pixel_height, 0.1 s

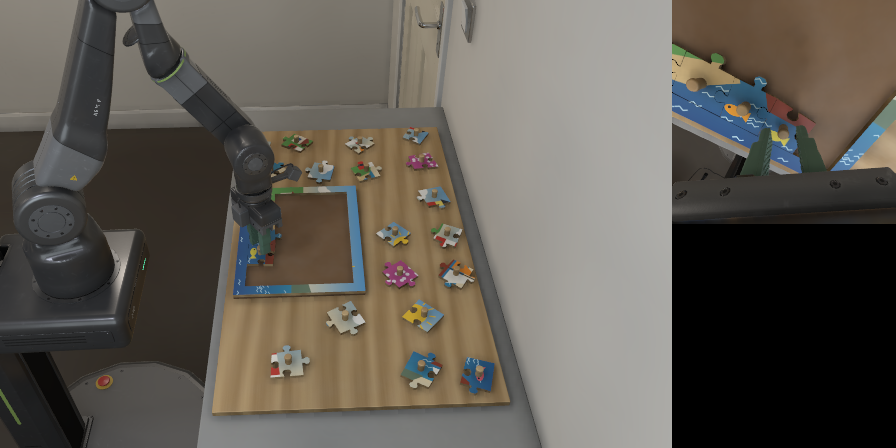R -159 921 956, 0 100 0, 62 0 -79, 27. Base. Camera 975, 0 67 74, 100 1 0

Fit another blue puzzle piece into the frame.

R266239075500503500500 B500500500
